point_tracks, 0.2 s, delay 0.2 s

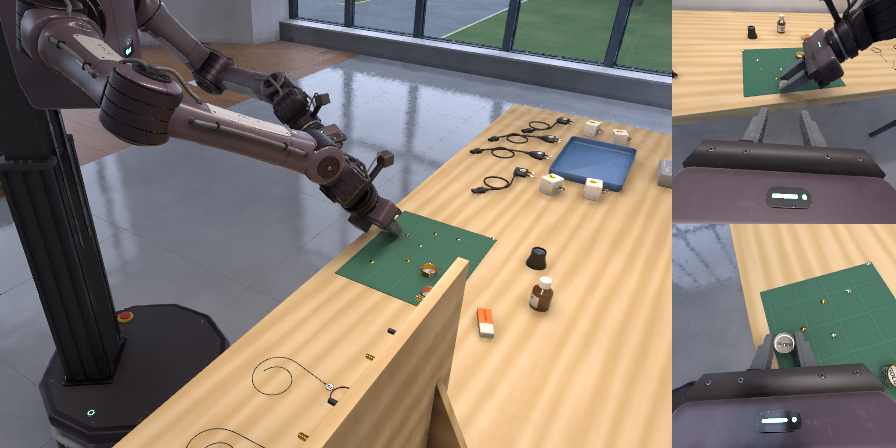R 108 5 1118, 47 39 79, 70 37 -60, 29. L 18 -103 1175, 57 77 -29, -74 34 -58, 45. Camera 602, 1 -85 -52
0: (362.7, 200.6, 1.023)
1: (379.1, 220.8, 1.133)
2: (397.6, 229.9, 1.103)
10: (312.1, 134.5, 1.210)
11: (332.0, 179.5, 1.157)
12: (354.3, 170.8, 1.194)

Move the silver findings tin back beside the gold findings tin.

0: (363.6, 194.8, 1.016)
1: (380.7, 216.0, 1.125)
2: (398.0, 224.3, 1.097)
10: (312.0, 134.5, 1.210)
11: (331.9, 179.5, 1.157)
12: (354.2, 170.8, 1.194)
